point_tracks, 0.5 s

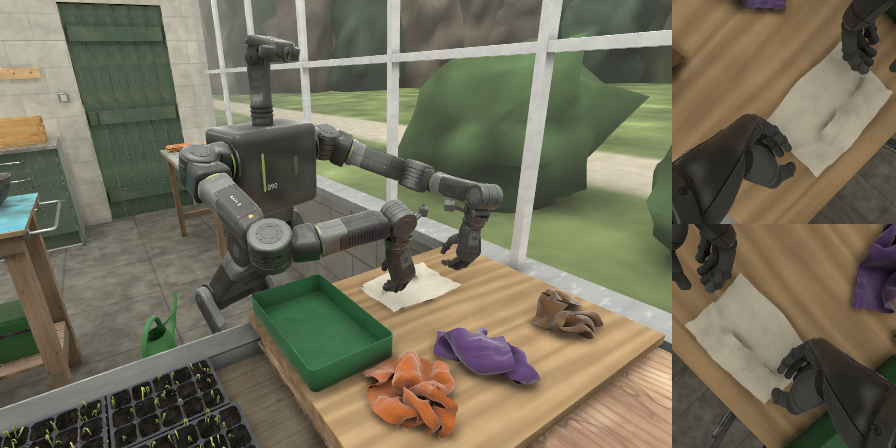R 147 137 1101, -36 37 86, 57 81 -11, 22, tips 15 28 124, 21 66 125, 4 66 125, -12 66 122, -28 68 109. L 326 96 1188, -36 37 86, -13 -93 35, 15, tips 15 -32 124, 21 -62 125, 4 -62 126, -13 -62 121, -28 -65 109. Base. Camera 1379, -4 -93 -36
0: (410.8, 260.2, 0.998)
1: (383.7, 266.5, 1.103)
2: (392.7, 279.2, 1.098)
3: (0.015, 0.028, 0.124)
4: (0.021, 0.066, 0.125)
5: (0.004, 0.066, 0.125)
6: (-0.012, 0.066, 0.122)
7: (-0.028, 0.068, 0.109)
10: (470.6, 241.9, 1.086)
11: (443.1, 249.6, 1.195)
12: (445.8, 261.0, 1.182)
13: (0.015, -0.032, 0.124)
14: (0.021, -0.062, 0.125)
15: (0.004, -0.062, 0.126)
16: (-0.013, -0.062, 0.121)
17: (-0.028, -0.065, 0.109)
base: (0.000, 0.000, 0.000)

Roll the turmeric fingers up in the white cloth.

0: (398.5, 248.8, 0.982)
1: (374.7, 266.4, 1.080)
2: (386.2, 277.4, 1.070)
3: (0.015, 0.029, 0.124)
6: (-0.012, 0.066, 0.121)
7: (-0.027, 0.067, 0.109)
10: (456.9, 231.6, 1.096)
11: (430.3, 240.9, 1.212)
12: (441.9, 266.8, 1.167)
13: (0.015, -0.003, 0.124)
14: (0.021, -0.092, 0.126)
15: (0.004, -0.090, 0.126)
16: (-0.013, -0.092, 0.122)
17: (-0.027, -0.090, 0.109)
